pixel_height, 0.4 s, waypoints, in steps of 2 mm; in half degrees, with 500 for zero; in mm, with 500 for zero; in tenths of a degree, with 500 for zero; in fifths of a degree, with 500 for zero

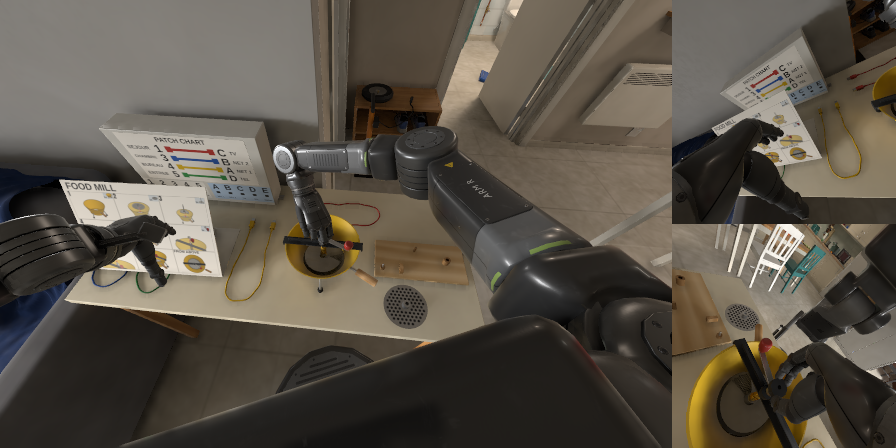R -39 564 372, 0 100 0, 45 0 -89, 21, tips 14 26 124, 24 63 126, 6 61 125, -10 40 63, -21 39 57. L -349 439 238, 0 100 0, 27 0 -96, 96, tips 15 12 123, 21 -106 124, 4 -106 125, -13 -107 122, -28 -104 102. Base. Head -16 54. Camera 1467, 0 81 58, 100 0 0

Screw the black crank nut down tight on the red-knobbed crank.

R321234448500588500484t503519495i499490497m500491497r500500496l500500497 L164253514500500500500 B500500500
